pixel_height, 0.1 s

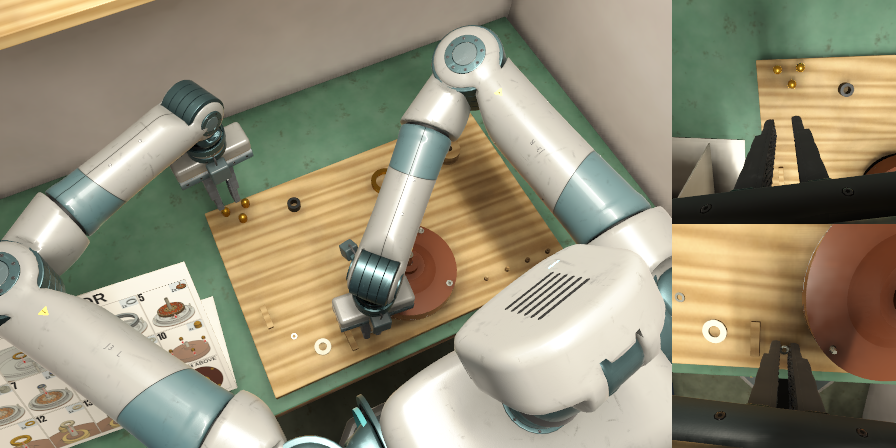R 37 1081 332, 0 100 0, 95 0 33, 11. L -226 951 541, 0 100 0, 86 0 50, 21. Base. Camera 1128, -2 89 45, 100 3 0

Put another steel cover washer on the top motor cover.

R381310102500500500499 L226197177 B500500500
